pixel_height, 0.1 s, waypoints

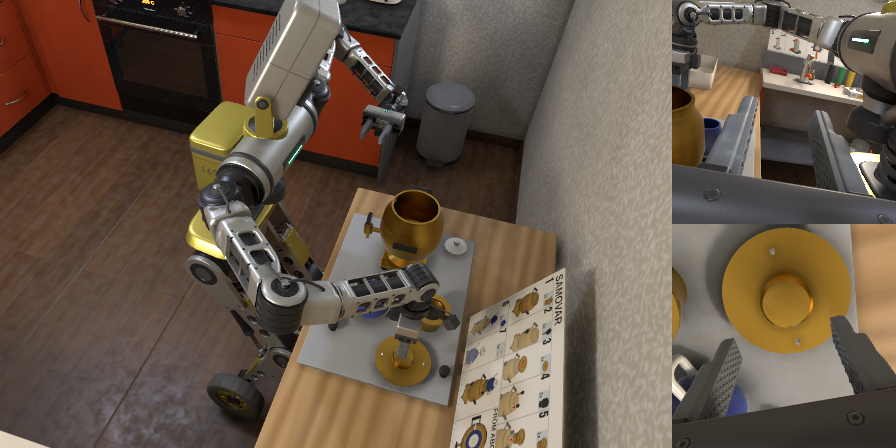R 206 1091 681, 1 100 1, -29 1 -96, 68. L 138 925 1192, -37 -12 -92, -93 0 37, 40. Base. Camera 1202, 3 73 69, 100 -5 0

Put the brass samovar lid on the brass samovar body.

R407342100499499501500 L371136277500499500500 B500500500
